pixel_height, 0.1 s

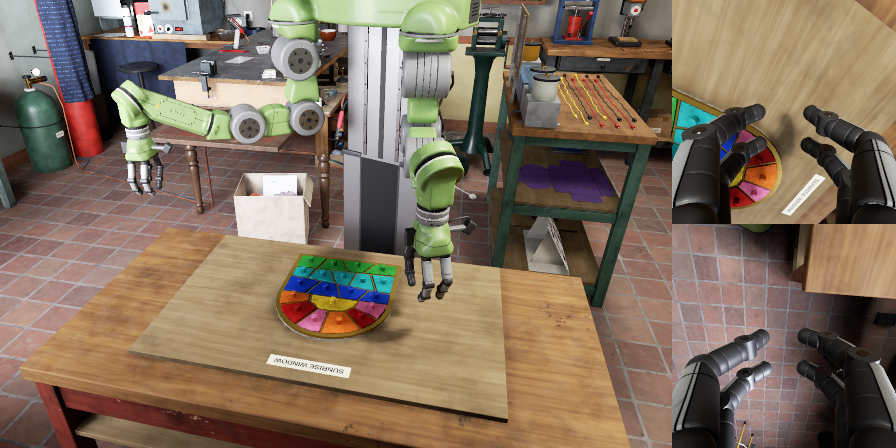R -533 608 1306, 0 100 0, -14 0 -99, 26, tips 18 -21 146, 18 21 147, -18 21 146, -18 -21 146. L 169 600 815, 0 100 0, 24 0 -97, 36, tips 18 26 147, 18 -26 147, -18 -25 147, -18 26 146. Base. Camera 716, -1 49 87, 100 1 0

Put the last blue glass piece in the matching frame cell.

done
